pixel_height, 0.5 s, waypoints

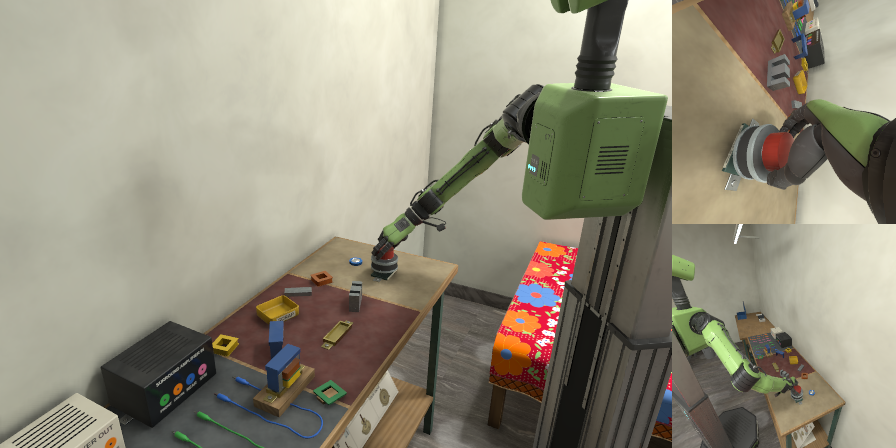R 154 731 1462, -37 83 42, -73 2 -69, 63, tips 15 7 125, 24 85 125, 7 85 126, -10 42 56. Camera 816, 0 40 92, 100 1 0

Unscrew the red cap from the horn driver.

R384250086490570495503t500499500i499501500m499502500r500498510
